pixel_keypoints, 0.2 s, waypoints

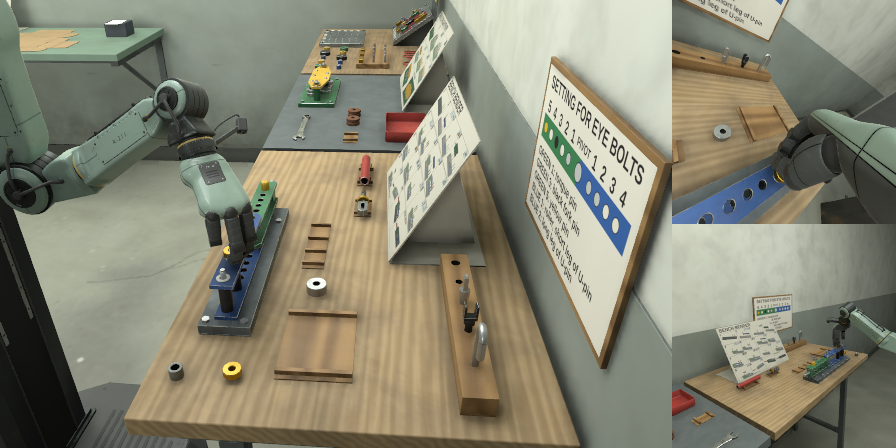R -174 42 947, 2 86 50, 51 42 -75, 0, tips 35 62 140, 30 68 147, 7 73 149, -13 52 67. Base. Camera 626, -1 -86 -50

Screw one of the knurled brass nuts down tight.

R388440501394529501398537501t490512494i498486495m500483492r500500500 B500500500
